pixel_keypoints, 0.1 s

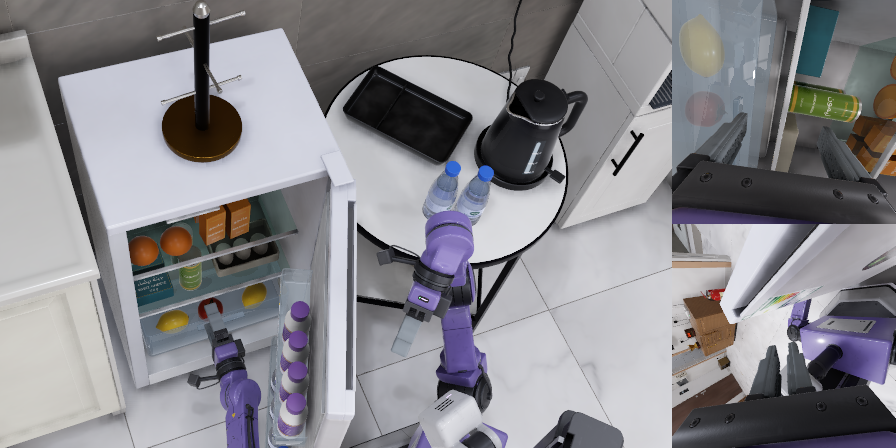R 114 210 1592, -36 90 26, 17 -21 96, 14. L -298 226 2203, -38 -81 45, 11 -52 -85, 92. Camera 2305, 12 -50 -86

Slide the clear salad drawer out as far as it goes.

R590588501562683501564674501 L392708501375627502375661504
